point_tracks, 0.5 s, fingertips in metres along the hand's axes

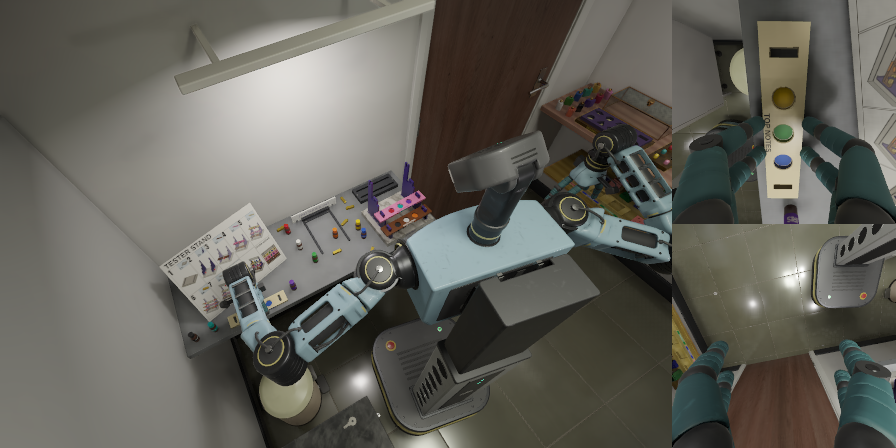R 723 -84 1037, 7 58 81, -96 27 -10, 112, tips 19 -66 131, 19 66 131, -19 66 131, -19 -66 131. L -256 275 1122, 8 58 81, -45 -70 55, 37, tips 19 26 131, 19 -28 131, -19 -28 131, -19 26 131. Base. Camera 1061, -8 -58 -81
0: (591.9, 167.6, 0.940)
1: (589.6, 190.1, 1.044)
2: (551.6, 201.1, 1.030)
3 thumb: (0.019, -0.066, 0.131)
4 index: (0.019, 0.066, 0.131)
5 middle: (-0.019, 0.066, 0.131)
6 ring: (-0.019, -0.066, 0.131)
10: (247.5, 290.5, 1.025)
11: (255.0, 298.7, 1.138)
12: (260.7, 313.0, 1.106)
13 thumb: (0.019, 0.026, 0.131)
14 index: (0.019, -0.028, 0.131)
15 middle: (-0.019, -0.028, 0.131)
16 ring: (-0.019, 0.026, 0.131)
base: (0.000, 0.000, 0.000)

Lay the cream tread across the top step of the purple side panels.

0: (591.5, 167.4, 0.939)
1: (589.3, 190.0, 1.043)
2: (551.2, 201.0, 1.030)
10: (253.1, 271.4, 0.982)
11: (261.3, 283.7, 1.090)
12: (265.8, 294.4, 1.067)
13 thumb: (0.019, 0.020, 0.130)
14 index: (0.019, -0.018, 0.129)
15 middle: (-0.019, -0.018, 0.129)
16 ring: (-0.019, 0.017, 0.129)
